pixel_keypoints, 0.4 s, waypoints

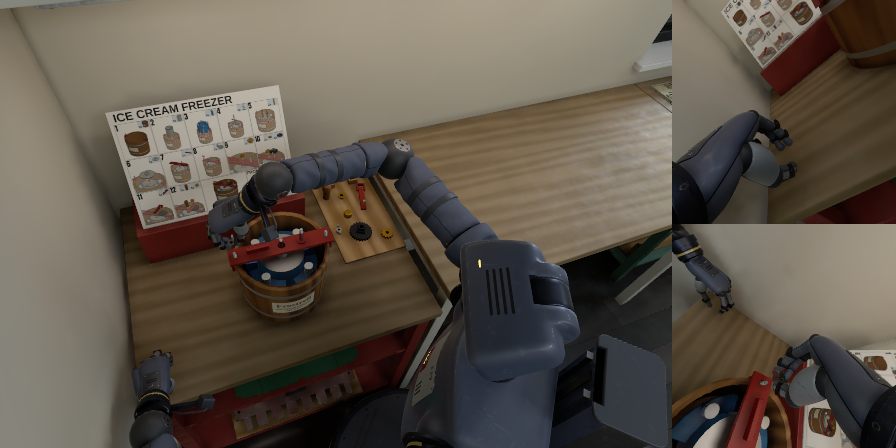R -235 40 975, -8 51 86, -98 11 -16, 7, tips 15 35 124, 24 57 126, 6 57 125, -10 42 56, -22 42 51. L -389 345 1003, -18 33 93, 30 91 -27, 24, tips 15 -27 124, 24 -66 126, 7 -66 125, -10 -40 66, -21 -40 59. Base. Camera 1063, 6 -62 -78

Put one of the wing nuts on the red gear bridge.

R389486504400526503391528504t501511496i499495498m500496498r500500501l501499501 L322719500334737499330704501t500500500i500499500m499499501r500500500l500500500 B500500500
